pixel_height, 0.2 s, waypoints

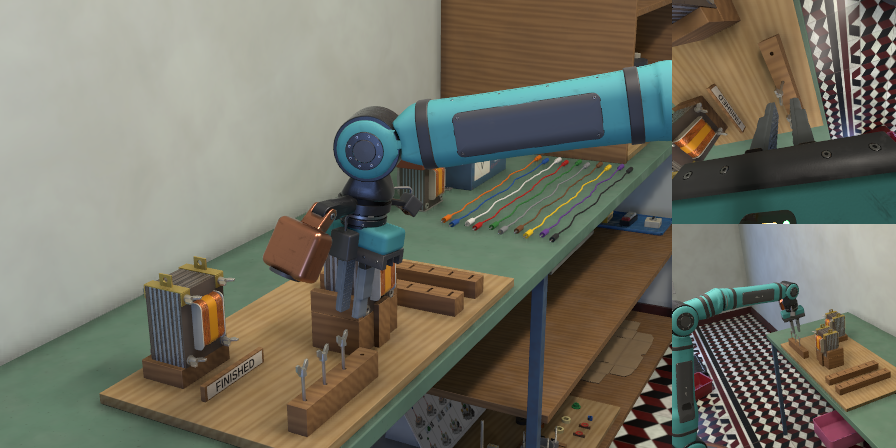R 7 498 1169, -14 99 1, 78 12 -61, 17. Base. Camera 653, -1 31 95, 100 3 0

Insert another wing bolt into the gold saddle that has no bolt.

R342326122499486485500 B500500500
